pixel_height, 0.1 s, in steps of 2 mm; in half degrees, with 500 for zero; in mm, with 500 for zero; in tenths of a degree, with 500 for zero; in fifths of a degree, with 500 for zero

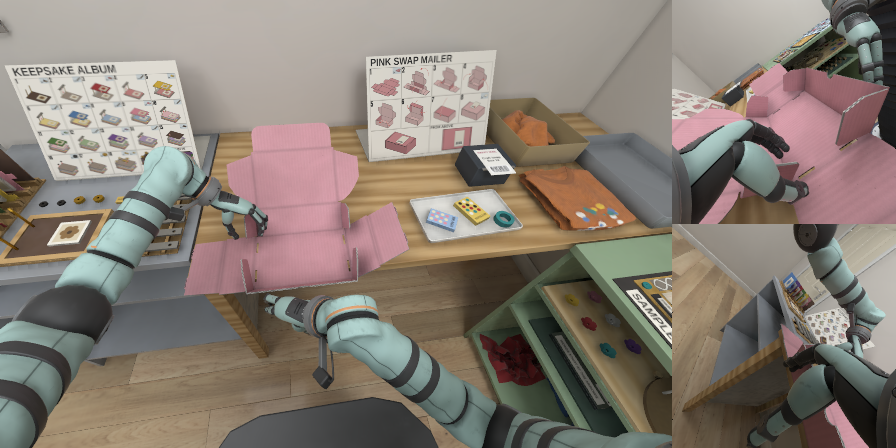R -83 541 189, -14 98 17, -88 -20 43, 81, tips 12 -10 103, 17 87 105, 3 90 106. L -196 510 379, 8 98 -20, -98 4 -20, 44, tips 13 -11 105, 17 -67 105, 3 -68 105. Base. Head -8 43. Camera 1349, 2 78 63, 100 -2 0

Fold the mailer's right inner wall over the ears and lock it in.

R287319404500500501500t500500500i500502499m500500500 L247232419500500500499t500499500i500500500m500500500 B500500500
